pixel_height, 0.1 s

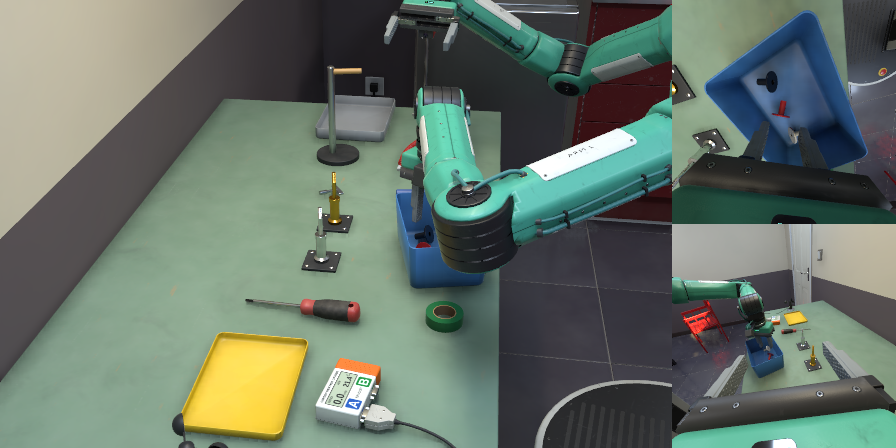R 153 510 1587, -31 26 -92, -95 -4 31, 110. L 153 732 1255, -5 100 -6, 79 0 -61, 43. Camera 822, -1 51 86, 100 2 0

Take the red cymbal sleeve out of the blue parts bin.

R416039313 L426236052498502501500
